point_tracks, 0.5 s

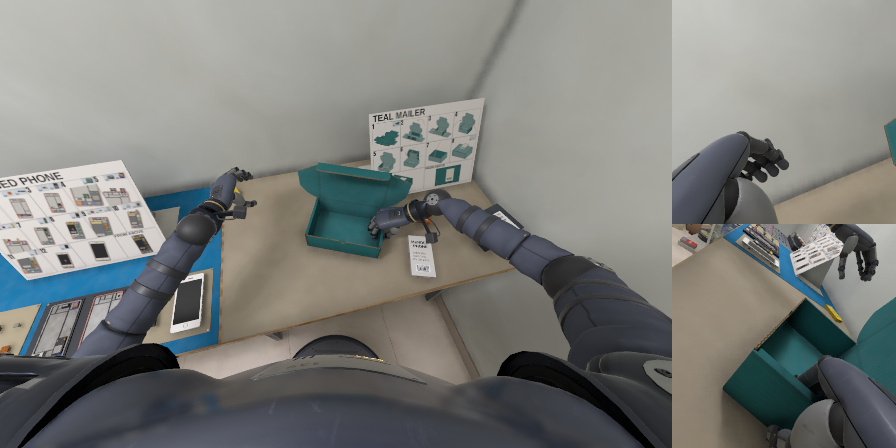R 145 43 762, -14 54 83, -99 -14 -7, 10, tips 16 32 124, 20 57 126, 4 56 125, -12 54 121, -27 52 108. L -256 -102 677, 29 -6 95, 21 98 0, 62, tips 15 -8 124, 21 -85 126, 4 -85 125, -13 -86 122, -27 -88 110. Base. Head 1 57. Camera 1508, 0 -54 -84
0: (390.1, 215.8, 0.662)
1: (382.3, 236.4, 0.763)
2: (373.6, 235.2, 0.761)
3: (0.016, 0.032, 0.124)
4: (0.020, 0.057, 0.126)
5: (0.004, 0.056, 0.125)
6: (-0.012, 0.054, 0.121)
7: (-0.027, 0.052, 0.108)
10: (217.9, 184.8, 0.562)
11: (252.3, 202.3, 0.677)
12: (246.6, 175.5, 0.677)
13: (0.015, -0.008, 0.124)
14: (0.021, -0.085, 0.126)
15: (0.004, -0.085, 0.125)
16: (-0.013, -0.086, 0.122)
17: (-0.027, -0.088, 0.110)
base: (0.000, 0.000, 0.000)
head: (0.019, 1.000)

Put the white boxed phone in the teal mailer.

0: (392.6, 212.6, 0.644)
1: (387.3, 234.4, 0.747)
2: (370.3, 231.5, 0.742)
3: (0.015, 0.020, 0.124)
4: (0.020, 0.073, 0.126)
5: (0.004, 0.073, 0.126)
6: (-0.012, 0.073, 0.121)
7: (-0.027, 0.076, 0.110)
head: (0.016, 0.998)
